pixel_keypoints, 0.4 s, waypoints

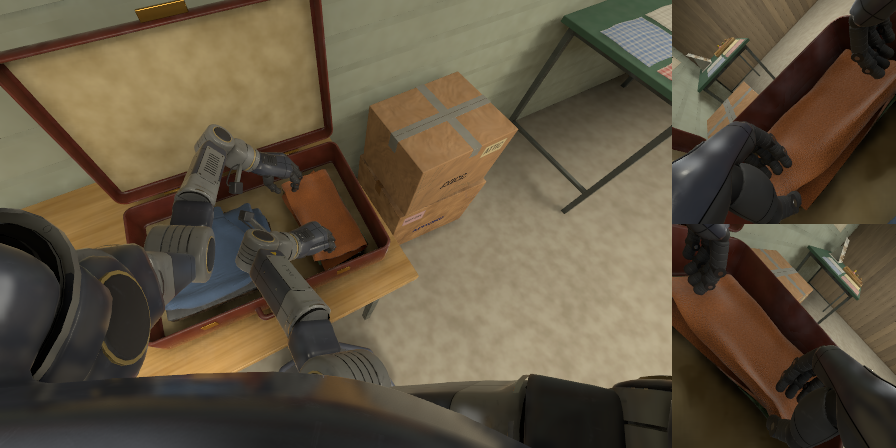R -61 58 808, 5 42 91, 75 -62 24, 27, tips 15 26 124, 21 68 125, 4 68 125, -13 69 122, -28 71 109. L -142 -100 882, 8 43 90, -98 22 -2, 28, tips 15 -25 124, 21 -68 125, 4 -68 125, -13 -68 122, -27 -71 109. Base. Head 11 63. Camera 1622, 0 -45 -89

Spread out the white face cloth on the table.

R466499476462541475479521481t500498500i500501500m500501500r500501500l500501500 L435401477435446478454440481t500501500i500500500m500499500r500498500l500499500 B500500500
